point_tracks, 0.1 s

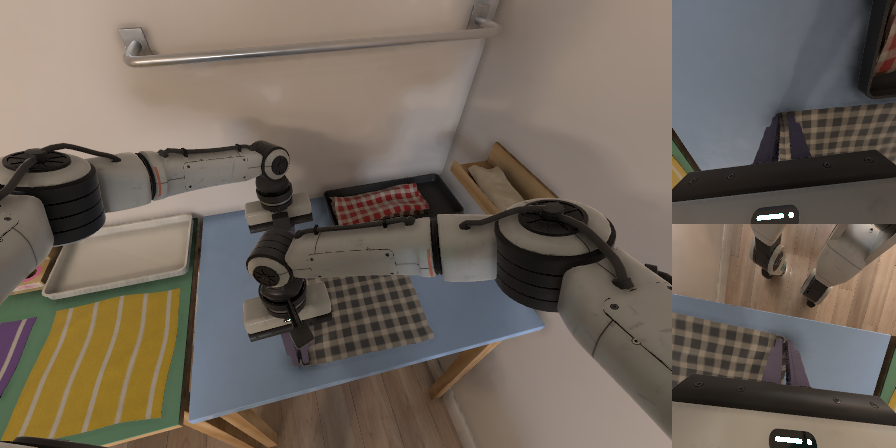R -68 246 556, 5 78 62, -96 20 -18, 7. L -110 86 700, 5 78 63, 96 -21 18, 15. Base. Head 8 48. Camera 593, 0 -67 -74
0: (289.4, 317.3, 0.481)
1: (305.7, 352.5, 0.558)
2: (291.3, 356.7, 0.553)
10: (280.0, 219.3, 0.625)
11: (296.0, 257.6, 0.703)
12: (281.1, 261.0, 0.697)
base: (0.000, 0.000, 0.000)
head: (0.140, 0.839)

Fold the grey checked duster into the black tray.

0: (290.0, 317.6, 0.484)
1: (305.6, 353.3, 0.560)
2: (292.7, 357.0, 0.556)
10: (279.8, 220.9, 0.628)
11: (294.0, 259.4, 0.705)
12: (282.6, 262.1, 0.700)
